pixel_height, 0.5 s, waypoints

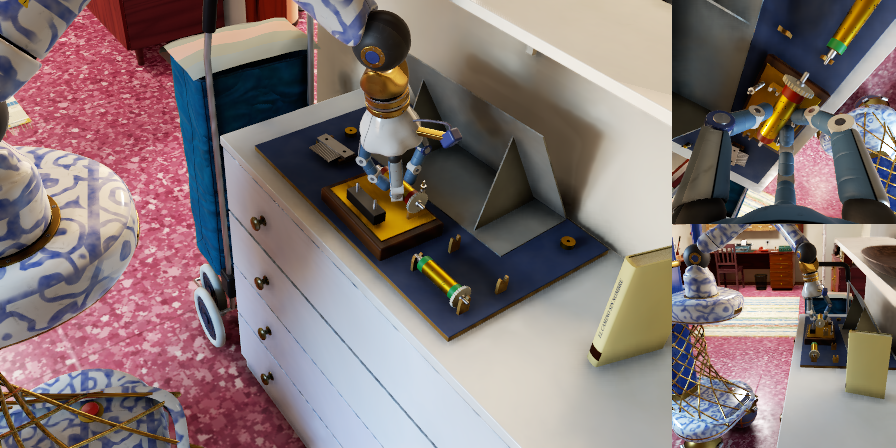R 108 689 882, 16 98 10, -82 19 -53, 21, tips 0 -23 147, 12 11 144, -12 11 144. Base. Camera 801, 2 66 75, 100 -3 0

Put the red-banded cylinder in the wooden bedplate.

R388177086500501501485t500510497i497494498m504494499 B500500500
